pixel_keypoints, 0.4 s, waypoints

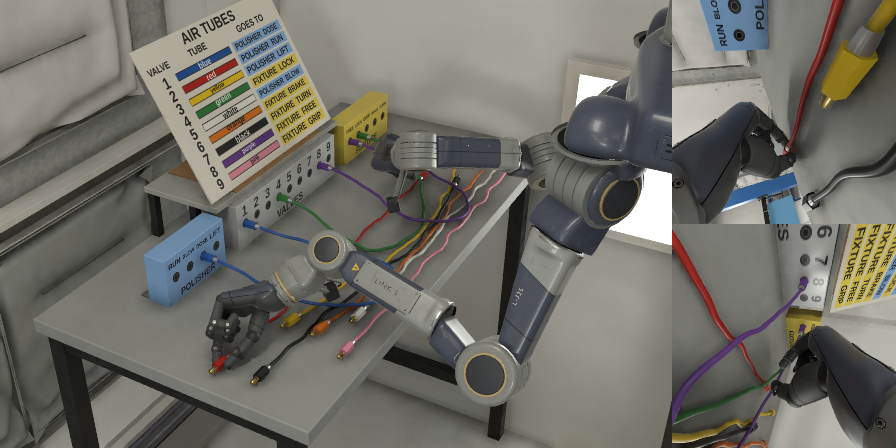R 139 -102 1869, 44 22 87, -82 -29 49, 10, tips 15 29 124, 15 64 125, 6 44 74, -10 41 66, -22 39 59. L -176 209 1436, -38 90 -22, 86 25 -45, 1, tips 15 -35 124, 16 -58 126, 6 -44 71, -10 -40 63, -21 -39 56. Base. Camera 933, -1 -86 -52

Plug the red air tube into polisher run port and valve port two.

R543400500574427499559421501t500500500i500500500m500500499r500500500l500500499 L418583495391689496382683494t501489497i502511497m500500495r500500496l500499496 B500500500
